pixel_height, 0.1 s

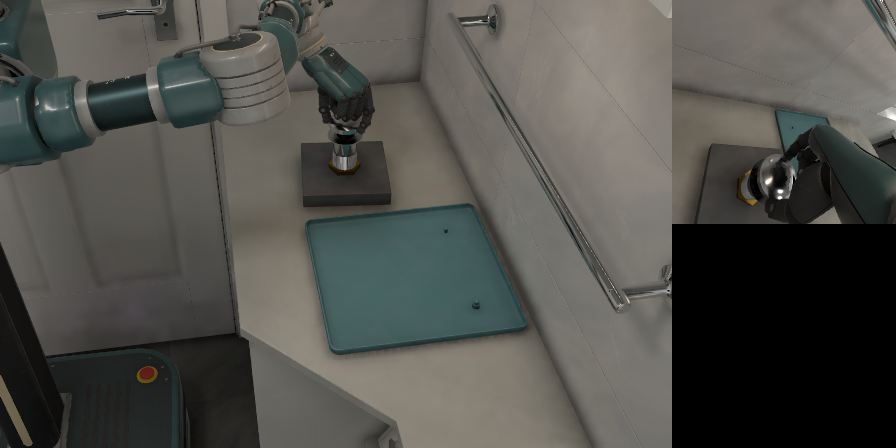R 24 748 1085, 0 100 0, 89 0 -46, 33, tips 14 13 124, 13 78 125, 6 45 63, -10 43 56, -22 41 51. Base. Camera 879, 1 67 74, 100 -1 0

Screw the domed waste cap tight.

R345121131500500500485t505521497i503480497m500500500r500500500l500500500
